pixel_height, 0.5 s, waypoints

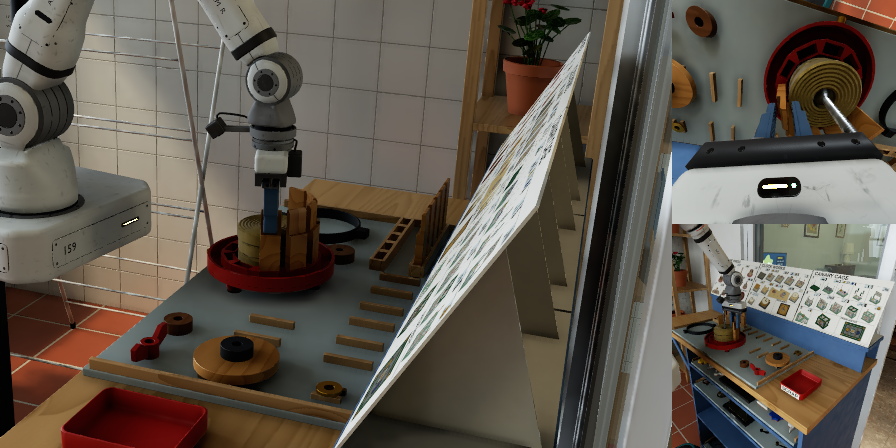R -75 466 1325, 1 100 0, -2 0 100, 22. Base. Camera 604, 2 33 94, 100 -6 0

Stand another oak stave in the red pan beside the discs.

R271196178500502500500 B500500500
